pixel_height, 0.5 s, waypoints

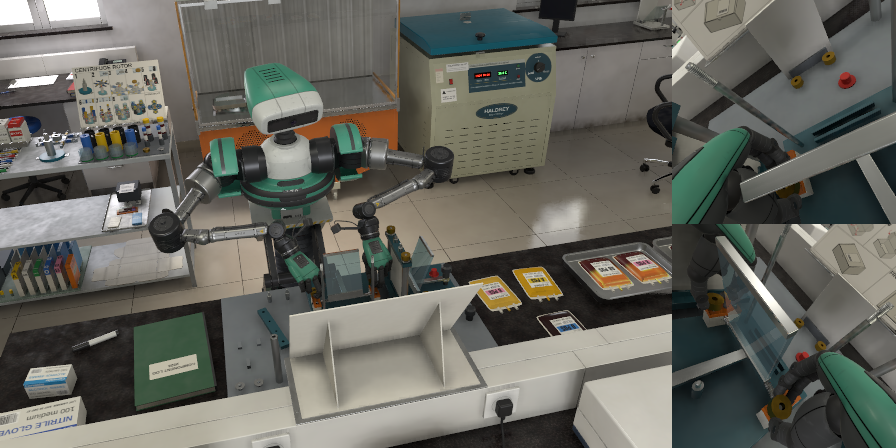R -114 1102 1408, 8 99 9, 68 1 -74, 21, tips 14 31 124, 24 67 125, 6 66 125, -10 40 62, -22 40 56. L 67 1101 1446, -3 100 9, -38 -9 92, 21, tips 16 -29 124, 23 -65 125, 6 -66 124, -10 -40 62, -21 -39 57. Base. Camera 1187, -2 52 85, 100 4 0

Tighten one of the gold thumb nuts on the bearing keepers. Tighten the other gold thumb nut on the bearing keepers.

R313289085500537499503t500498500i500501500m500501500r500500500l500500501 L372280086500537500502t500502500i500499500m500499500r500500501l500500500 B500500500
